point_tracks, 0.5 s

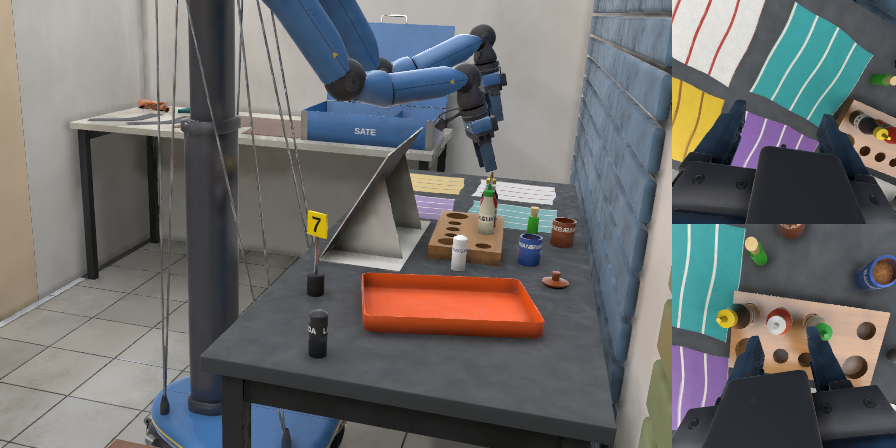R 383 -152 1808, 30 91 30, 7 29 -95, 48. L 463 -318 2079, 22 93 28, -2 29 -96, 79. Base. Camera 568, 4 -96 -29
0: (475.0, 117.9, 1.772)
1: (482.8, 160.1, 1.840)
2: (490.1, 165.8, 1.775)
10: (487.3, 73.0, 2.045)
11: (497.4, 116.5, 2.031)
12: (490.7, 111.6, 2.126)
base: (0.000, 0.000, 0.000)

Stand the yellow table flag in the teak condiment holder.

0: (472.3, 106.1, 1.674)
1: (479.3, 152.6, 1.738)
2: (482.4, 158.3, 1.673)
10: (487.3, 73.0, 2.045)
11: (497.5, 116.5, 2.031)
12: (490.8, 111.6, 2.126)
